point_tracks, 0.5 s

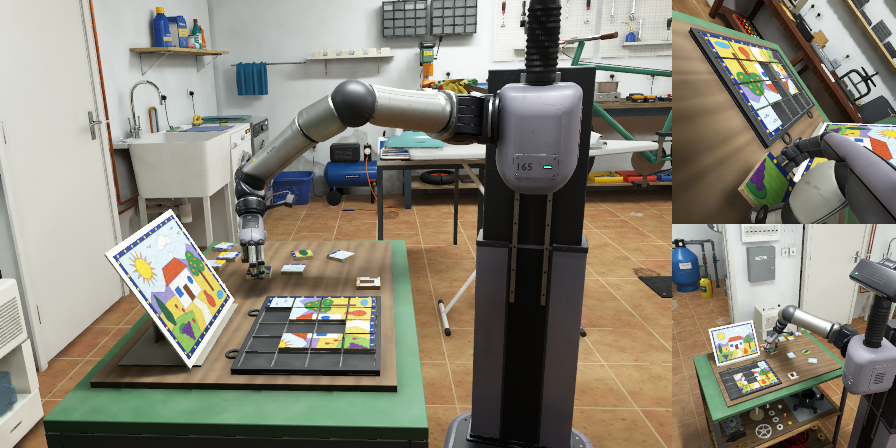R -162 95 1184, 3 96 27, 6 27 -96, 46, tips 13 8 105, 20 66 106, 6 66 105, -8 34 49. Base. Camera 1266, -4 -96 -27
0: (253.9, 213.0, 1.152)
1: (258.8, 263.1, 1.216)
2: (256.6, 273.9, 1.153)
3: (0.013, 0.008, 0.105)
4: (0.020, 0.066, 0.106)
5: (0.006, 0.066, 0.105)
6: (-0.008, 0.034, 0.049)
base: (0.000, 0.000, 0.000)

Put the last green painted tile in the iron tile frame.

0: (297.1, 218.9, 1.071)
1: (292.7, 274.9, 1.122)
2: (308.8, 281.5, 1.084)
3: (0.013, 0.018, 0.104)
4: (0.020, 0.062, 0.105)
5: (0.005, 0.061, 0.104)
6: (-0.008, 0.035, 0.048)
